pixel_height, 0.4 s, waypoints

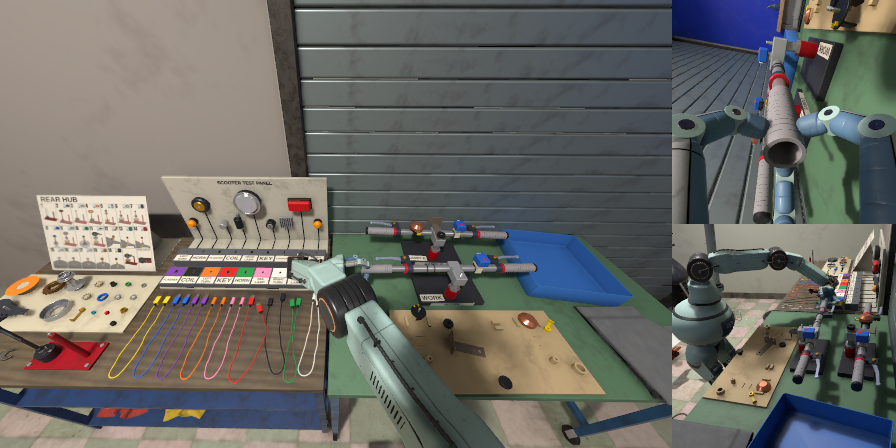R 118 626 505, 100 6 2, -6 94 34, 26, tips 0 -22 130, 18 10 132, -17 11 130. Base. Camera 739, 0 64 77, 100 0 0

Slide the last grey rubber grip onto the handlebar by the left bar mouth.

R371268112591507503485t500512494i478490483m515488489
